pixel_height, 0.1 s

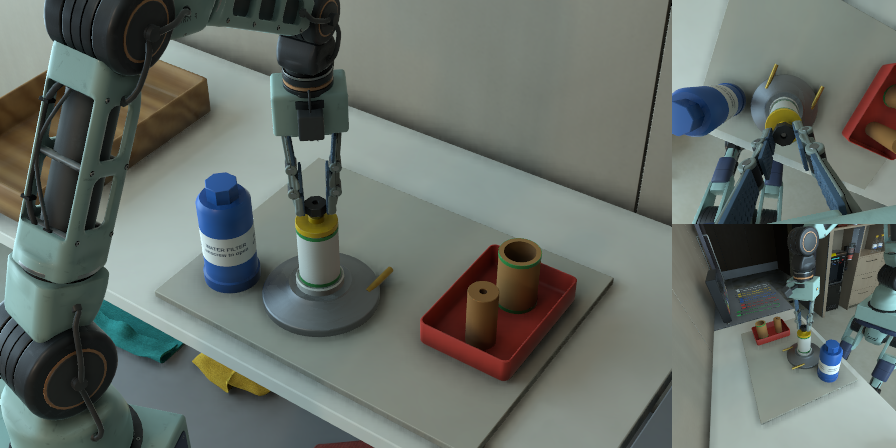R -64 925 1189, 0 100 0, 100 0 6, 29. Base. Camera 1116, -2 63 77, 100 4 0

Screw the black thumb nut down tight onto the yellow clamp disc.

R314198190499556501471 B500500500
